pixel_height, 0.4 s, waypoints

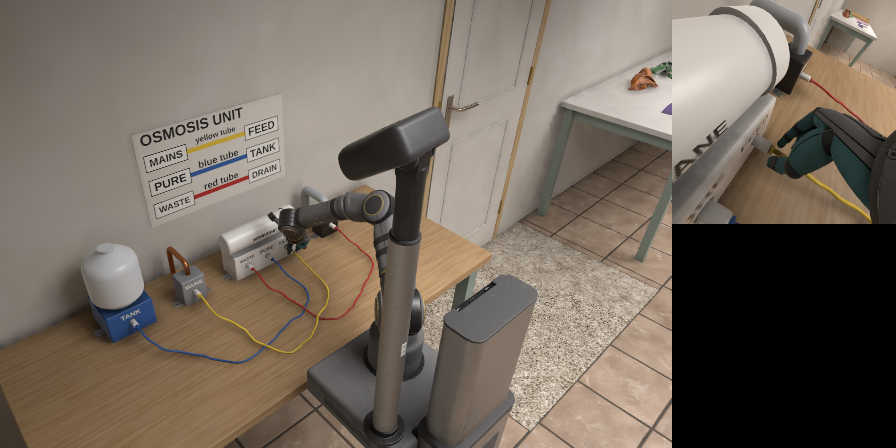R -122 1027 1353, -39 91 16, 73 20 65, 8, tips 12 24 104, 13 54 105, 6 36 61. Base. Camera 1074, 1 56 83, 100 -2 0

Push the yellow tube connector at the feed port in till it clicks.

R293249048500500500499t500501500i500499501m500500502 B499501500
